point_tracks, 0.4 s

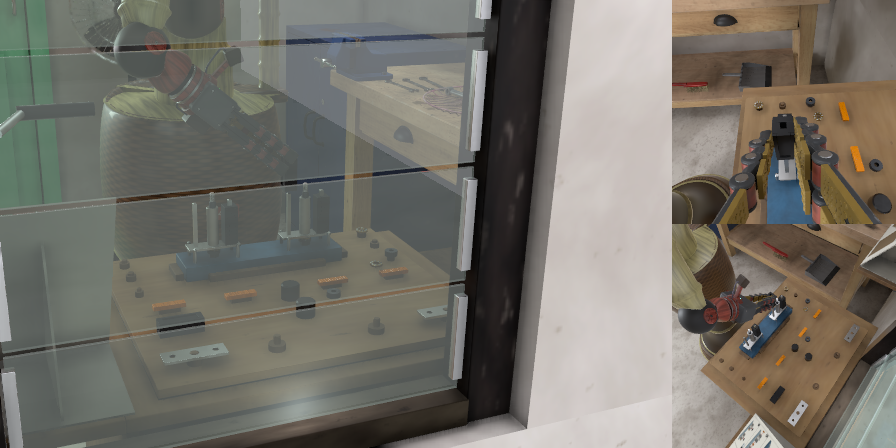R -94 -110 1457, 69 52 51, 38 33 -86, 20. Base. Camera 596, 2 -94 -34
0: (221.7, 111.9, 1.397)
1: (273.0, 151.9, 1.475)
2: (281.1, 158.5, 1.440)
base: (0.000, 0.000, 0.000)

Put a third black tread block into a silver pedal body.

0: (220.8, 118.3, 1.399)
1: (274.5, 158.9, 1.469)
2: (278.6, 162.3, 1.451)
